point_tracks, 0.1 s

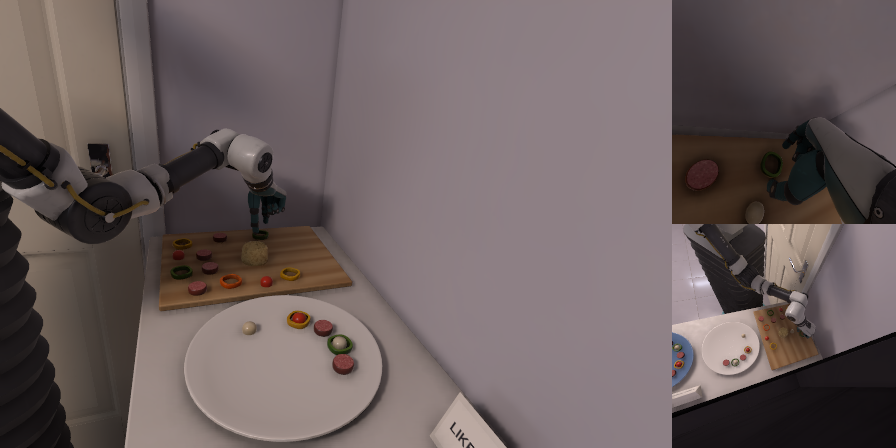R -189 -1 927, -11 92 39, 18 -37 91, 34, tips 15 13 124, 15 80 126, 7 44 74, -10 40 66, -21 39 60. Base. Camera 432, 11 -91 -39
0: (261.5, 176.6, 0.881)
1: (256.0, 226.5, 0.903)
2: (263.9, 218.6, 0.952)
3: (0.015, 0.013, 0.124)
4: (0.015, 0.080, 0.126)
5: (0.007, 0.044, 0.074)
6: (-0.010, 0.040, 0.066)
7: (-0.021, 0.039, 0.060)
base: (0.000, 0.000, 0.000)

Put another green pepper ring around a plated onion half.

0: (261.2, 184.1, 0.888)
1: (256.4, 232.7, 0.914)
2: (263.2, 225.7, 0.956)
3: (0.015, 0.019, 0.124)
4: (0.015, 0.076, 0.126)
5: (0.006, 0.044, 0.074)
7: (-0.021, 0.040, 0.060)
